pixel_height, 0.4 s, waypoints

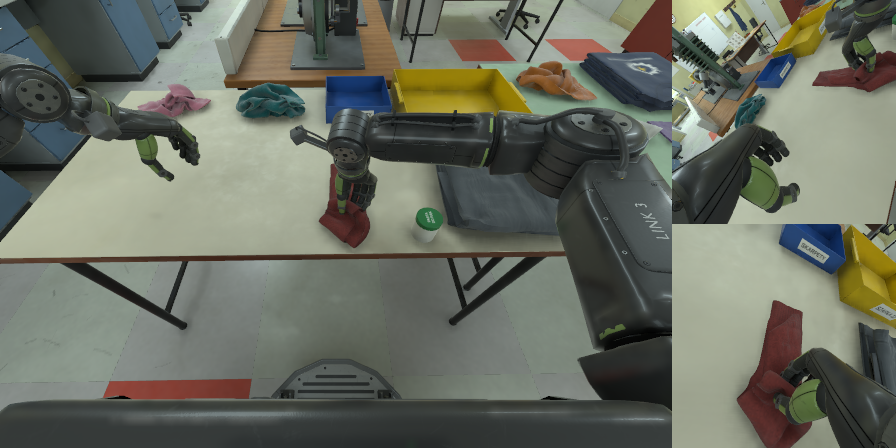R 20 475 389, -14 94 -32, 37 35 86, 4, tips 17 40 123, 22 59 125, 4 58 125, -13 54 121, -28 55 109. L -312 359 401, 0 100 0, -53 0 -85, 40, tips 15 -20 124, 21 -74 125, 4 -74 125, -13 -75 122, -27 -77 109. Base. Head 0 54. Camera 512, 0 81 59, 100 0 0

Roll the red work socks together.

R345207030497497502496t500511496i499491497m500496498r500499500l500500500 L179166152500500500501t500500500m500500500l500500500 B500500500
